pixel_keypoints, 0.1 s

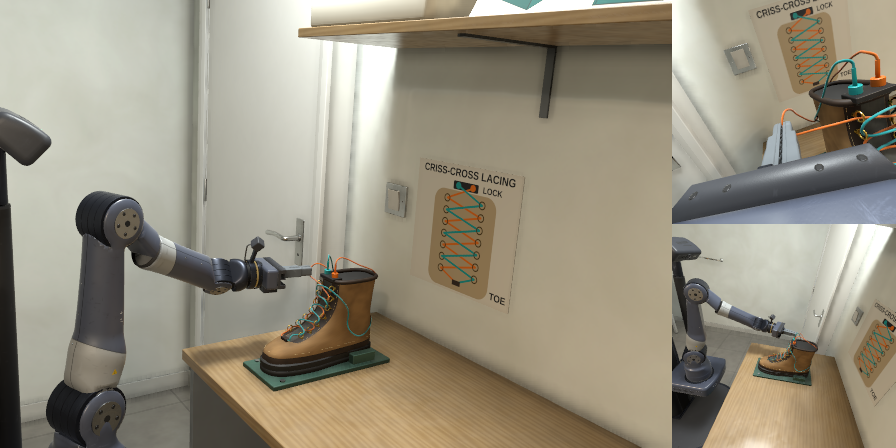R -73 114 1565, 90 -3 44, 43 23 -87, 1. Base. Camera 642, 6 -98 -21

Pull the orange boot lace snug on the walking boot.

R424574499469569497471572502 B500500500
